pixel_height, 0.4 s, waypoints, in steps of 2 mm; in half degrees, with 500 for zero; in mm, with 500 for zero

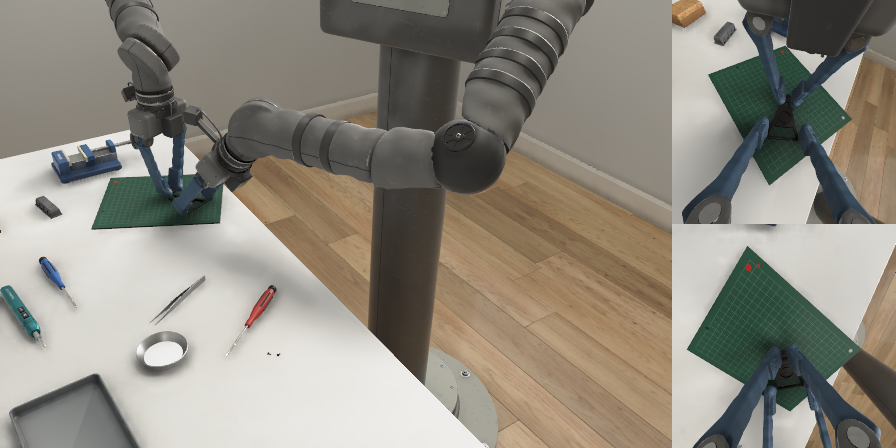R -307 610 1060, 0 100 0, 58 0 81, 9. L -252 610 1020, -55 74 39, 59 0 81, 48. Camera 1385, 0 55 84, 100 -1 0

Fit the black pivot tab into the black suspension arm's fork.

R167186387500494500496 L195198386500500499498
